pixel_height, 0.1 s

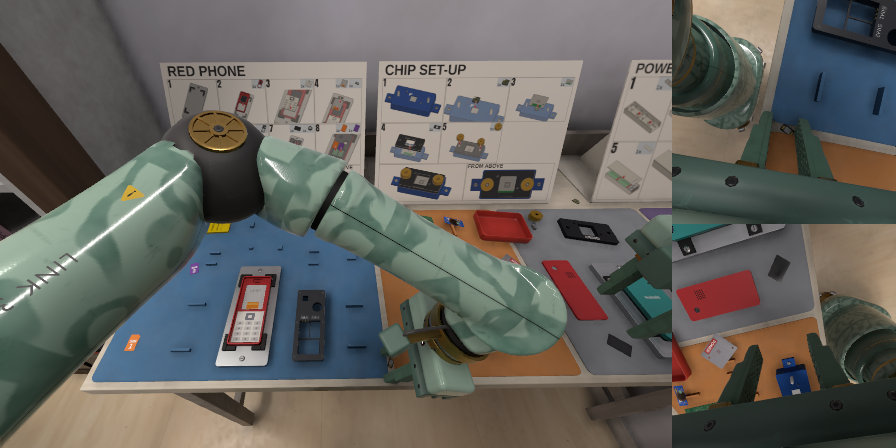R 378 334 155, 0 100 1, 0 1 -100, 48. L 82 433 115, -39 92 0, -1 0 100, 25. Base. Head 0 48. Camera 447, 0 74 67, 100 0 0

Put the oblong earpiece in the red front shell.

R625307114 L390363013500500500506 B500500500
